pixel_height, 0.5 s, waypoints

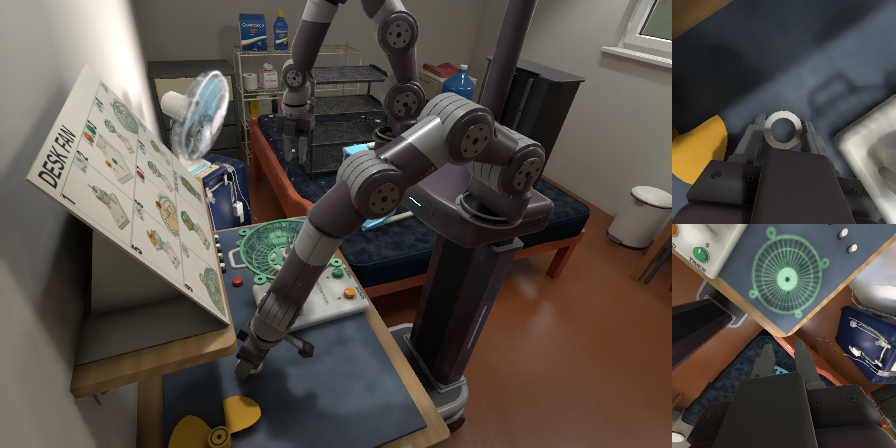R -87 472 975, 0 100 1, -97 0 24, 30. L -145 725 488, -34 93 14, 38 -1 93, 51. Base. Camera 754, 3 58 81, 100 -6 0

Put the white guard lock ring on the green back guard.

R295155281 L250357044499502499490 B500500500
